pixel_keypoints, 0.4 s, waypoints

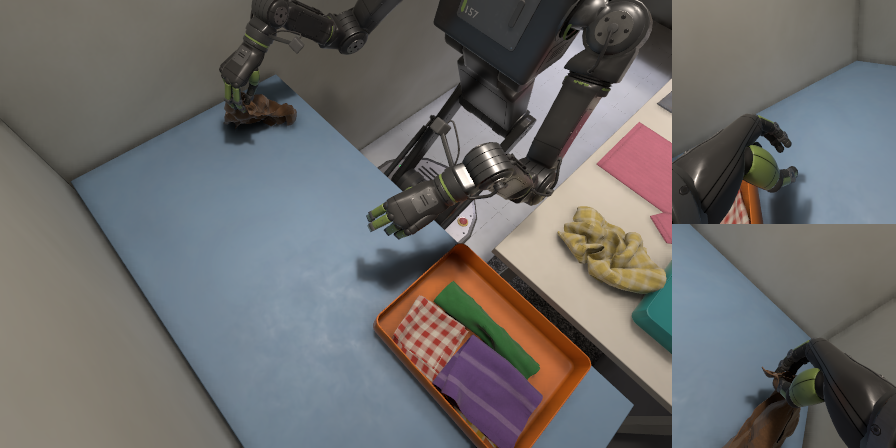R -227 -300 920, -14 53 83, -65 59 -48, 0, tips 16 44 121, 23 59 125, 6 59 125, -10 43 56, -22 42 51. L 95 -14 749, -35 28 89, 81 -39 44, 29, tips 15 -25 125, 24 -69 125, 6 -69 125, -10 -40 66, -21 -39 60. Base. Camera 830, 5 -46 -88

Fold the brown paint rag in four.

R410239434415308439409313438t502515493i499490496m500489495r500500500l501499501 L578477498550485498534498503t500499500i500501500m500501500r500500500l500500500 B500500500
